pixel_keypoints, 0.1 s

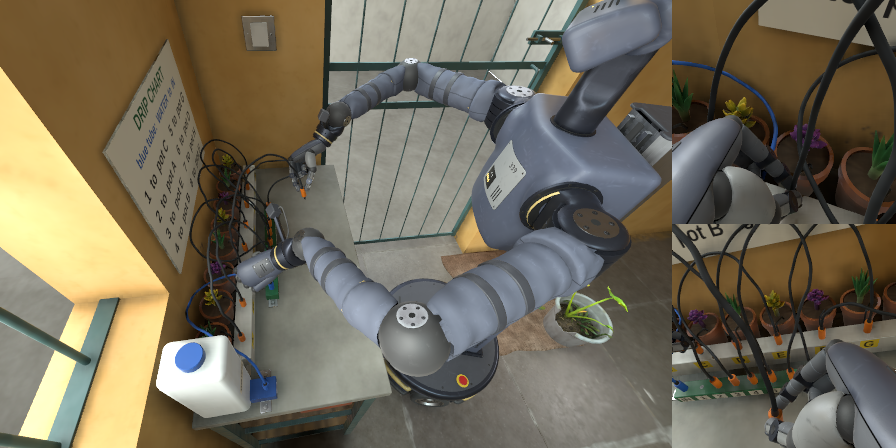R -95 -107 855, 2 100 7, -98 0 19, 2, tips 15 35 124, 16 58 126, 7 45 62, -10 43 56, -22 42 51. L -237 111 760, -50 14 86, 71 -50 49, 0, tips 16 -38 124, 17 -54 126, 6 -43 65, -10 -41 58, -21 -40 53. Base. Camera 751, 6 -66 -75

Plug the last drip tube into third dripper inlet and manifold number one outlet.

R465379500467443501463443499t502515495i503485494m500500500r500500500l501499501 L420567513412563514403573509t503469485i505531483m501500498r500500499l500500499 B500500500
